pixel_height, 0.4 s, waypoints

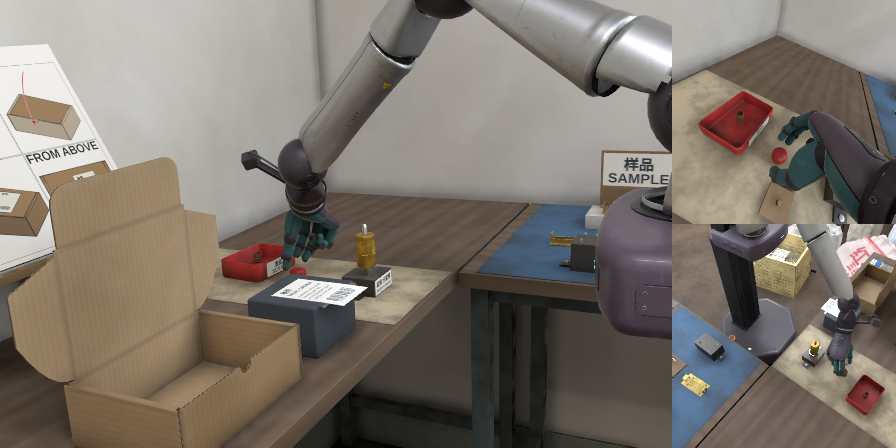R -94 382 1252, -32 94 14, 40 0 92, 42, tips 15 18 124, 24 75 125, 6 76 125, -10 40 66, -22 39 59. Base. Camera 431, -1 25 97, 100 6 0

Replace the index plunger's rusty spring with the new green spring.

R298265031500500500488t500507499i500497499m500498499r500500499l501500500 B500500500
